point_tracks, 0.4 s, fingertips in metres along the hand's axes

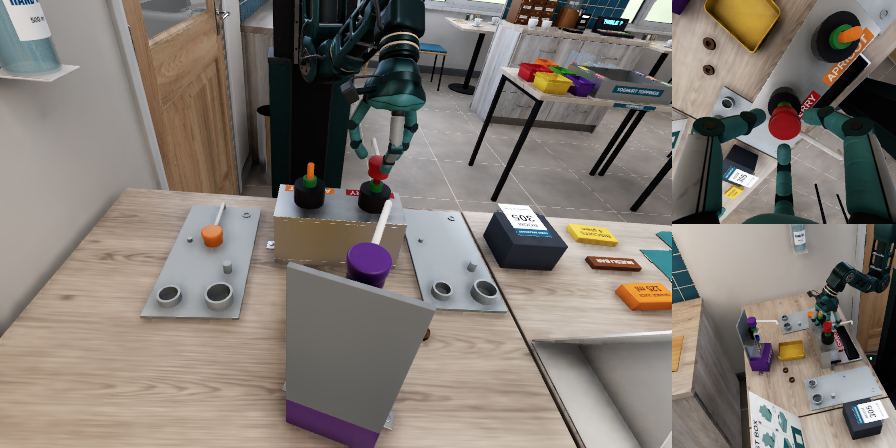R 81 -119 599, -9 78 62, -11 -63 77, 51, tips 0 -33 152, 29 17 152, -29 17 152. Base. Camera 505, 10 -78 -62
0: (394.4, 85.0, 0.525)
1: (385.2, 165.2, 0.572)
2: (376.7, 146.2, 0.627)
3 thumb: (0.000, -0.033, 0.152)
4 index: (0.029, 0.017, 0.152)
5 middle: (-0.029, 0.017, 0.152)
base: (0.000, 0.000, 0.000)

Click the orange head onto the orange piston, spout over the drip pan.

0: (372.7, 65.4, 0.512)
1: (358.8, 149.8, 0.536)
2: (376.1, 140.5, 0.595)
3 thumb: (0.000, -0.035, 0.152)
4 index: (0.030, 0.018, 0.153)
5 middle: (-0.031, 0.017, 0.152)
